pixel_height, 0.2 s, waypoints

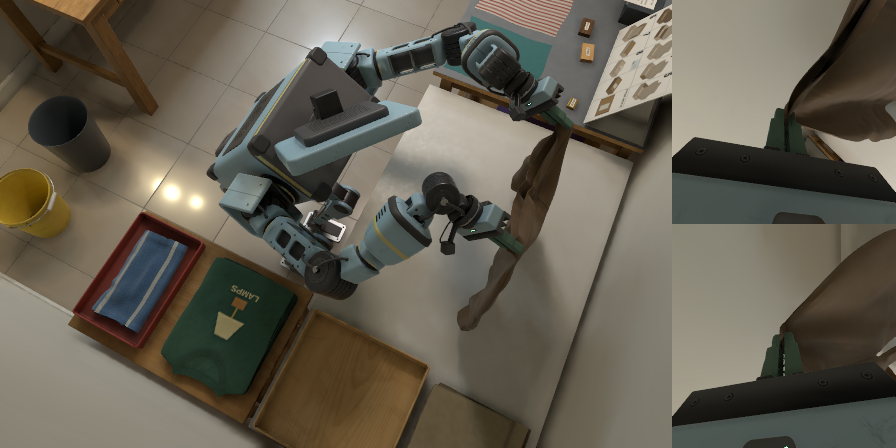R 338 1058 365, 79 46 -41, -41 89 21, 4. L 489 1054 663, 79 46 -42, -41 89 20, 3. Base. Camera 1543, -4 93 37, 100 4 0

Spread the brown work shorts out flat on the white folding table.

R514247485500500500496 L564123490500500500497
